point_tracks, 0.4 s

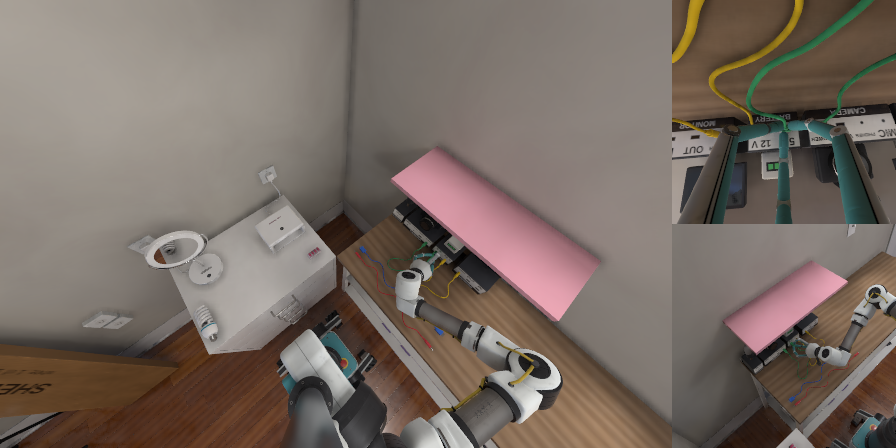R 434 148 1004, 63 -22 75, -29 -96 -4, 7, tips 0 -5 199, 8 9 200, -12 6 200. Base. Camera 1759, 0 -47 -88
0: (422.8, 265.7, 0.915)
1: (432.6, 258.9, 1.005)
2: (430.9, 253.1, 1.004)
3: (0.000, -0.005, 0.199)
4: (0.008, 0.009, 0.200)
5: (-0.012, 0.006, 0.200)
base: (0.000, 0.000, 0.000)

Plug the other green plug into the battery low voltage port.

0: (422.5, 265.9, 0.913)
1: (432.3, 258.6, 1.002)
2: (430.8, 253.7, 1.002)
3: (0.000, 0.003, 0.197)
4: (-0.008, 0.003, 0.194)
5: (-0.011, 0.007, 0.199)
